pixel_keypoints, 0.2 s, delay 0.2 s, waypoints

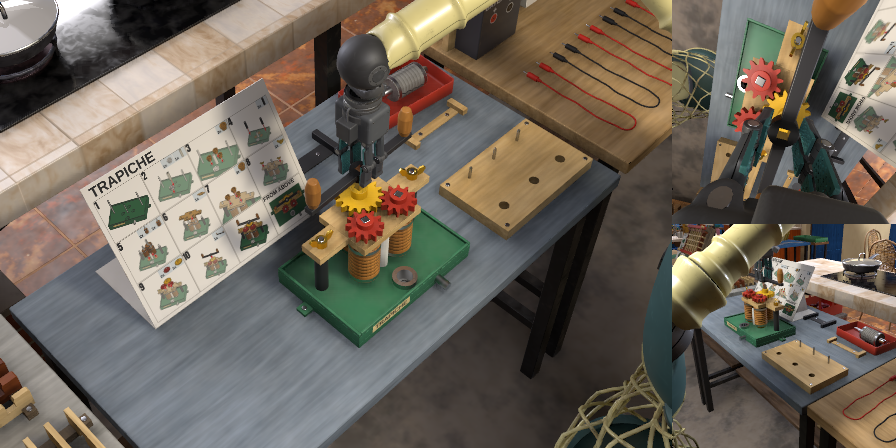R 43 -103 1646, -1 67 74, -74 -51 45, 37. Base. Camera 1407, 0 -66 -75

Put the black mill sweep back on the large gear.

R525333502533418503513399500 B501500500
